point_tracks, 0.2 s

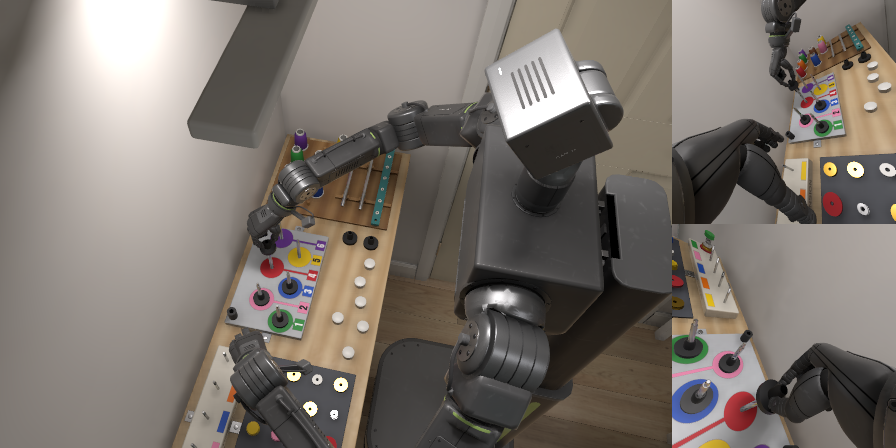R -164 45 1254, 0 56 83, -94 29 -19, 5, tips 13 26 104, 13 49 105, 5 38 53, -9 36 47, -18 35 43. L -146 264 1032, 0 56 83, 39 77 -51, 81, tips 13 10 103, 18 -89 104, 3 -89 105, -11 -90 102, -24 -88 86. Base. Camera 1201, 0 -56 -83
0: (259.0, 213.1, 1.154)
1: (270.3, 240.6, 1.256)
2: (260.0, 243.8, 1.252)
3: (0.013, 0.026, 0.104)
4: (0.013, 0.049, 0.105)
5: (0.005, 0.038, 0.053)
6: (-0.009, 0.036, 0.047)
7: (-0.018, 0.035, 0.043)
10: (251.6, 335.6, 0.932)
11: (268.1, 383.2, 1.006)
12: (251.7, 336.6, 1.058)
13: (0.013, 0.010, 0.103)
14: (0.018, -0.089, 0.104)
15: (0.003, -0.089, 0.105)
16: (-0.011, -0.090, 0.102)
17: (-0.024, -0.088, 0.086)
base: (0.000, 0.000, 0.000)

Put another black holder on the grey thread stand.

0: (260.1, 216.8, 1.164)
1: (270.2, 244.2, 1.266)
2: (262.0, 246.7, 1.262)
3: (0.014, 0.037, 0.101)
4: (0.015, 0.037, 0.101)
5: (0.005, 0.037, 0.054)
10: (251.7, 335.6, 0.932)
11: (268.2, 383.2, 1.006)
12: (251.8, 336.5, 1.058)
